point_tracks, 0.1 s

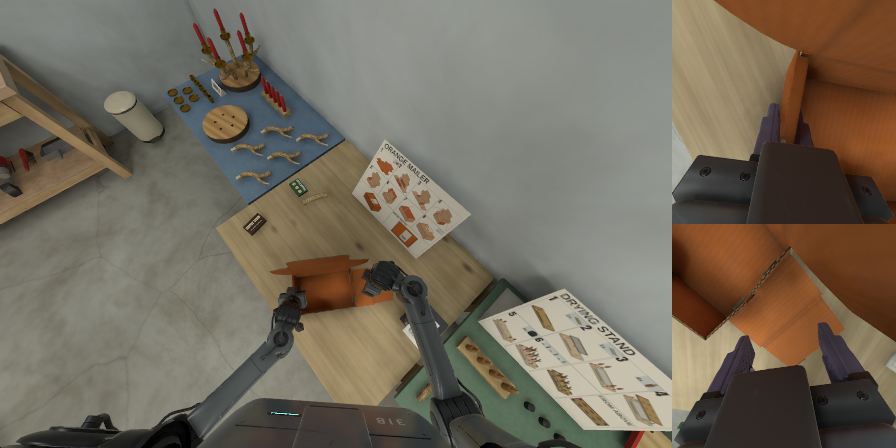R 128 216 837, -6 33 94, 43 -85 32, 76. L -161 268 905, -6 -9 99, 99 -12 5, 14. Base. Camera 965, 0 -36 -93
0: (376.9, 277.7, 0.724)
1: (364.2, 293.0, 0.822)
2: (373.9, 269.1, 0.852)
10: (291.1, 302.4, 0.786)
11: (299.4, 288.8, 0.906)
12: (291.0, 289.9, 0.905)
base: (0.000, 0.000, 0.000)

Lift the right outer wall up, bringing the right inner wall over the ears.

0: (388.1, 276.1, 0.732)
1: (372.0, 289.5, 0.832)
2: (388.0, 270.3, 0.857)
10: (291.2, 303.3, 0.790)
11: (298.9, 289.0, 0.910)
12: (291.4, 290.0, 0.909)
